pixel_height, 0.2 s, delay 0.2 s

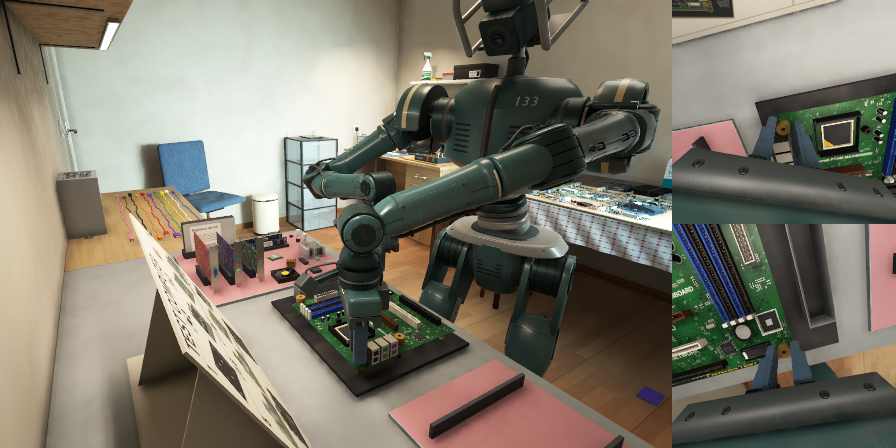R 93 386 816, 0 100 0, -46 0 89, 19. L 39 386 535, 1 100 0, -12 0 99, 23. Base. Camera 443, 0 31 95, 100 -1 0

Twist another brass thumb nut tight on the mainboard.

R374274057499500500492 L357349057499464500492 B500500500
